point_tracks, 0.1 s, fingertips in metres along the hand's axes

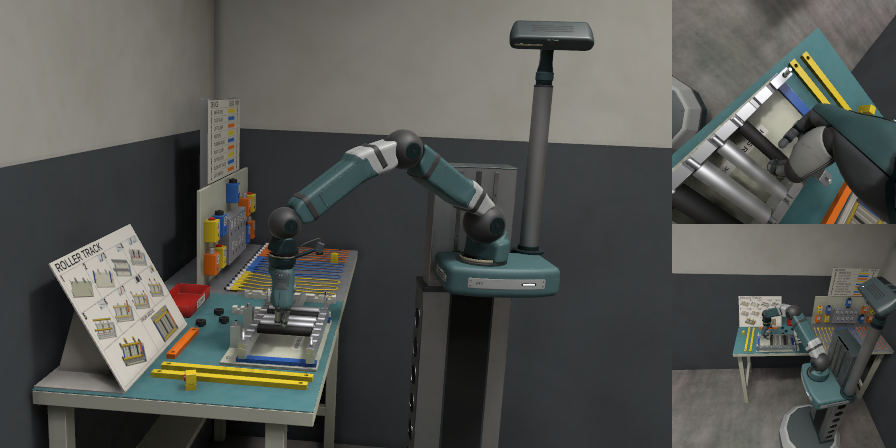R -122 224 1678, -4 69 72, -10 72 -69, 13, tips 15 28 124, 15 67 125, 6 44 71. Base. Camera 628, 4 -98 -19
0: (283.5, 284.9, 1.591)
1: (285.3, 310.5, 1.689)
2: (283.3, 321.5, 1.666)
3 thumb: (0.015, 0.028, 0.124)
4 index: (0.015, 0.067, 0.125)
5 middle: (0.006, 0.044, 0.071)
base: (0.000, 0.000, 0.000)

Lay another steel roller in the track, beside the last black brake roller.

0: (283.5, 285.0, 1.591)
1: (285.3, 310.6, 1.689)
2: (283.3, 321.5, 1.667)
3 thumb: (0.015, 0.027, 0.124)
4 index: (0.015, 0.066, 0.125)
5 middle: (0.006, 0.044, 0.073)
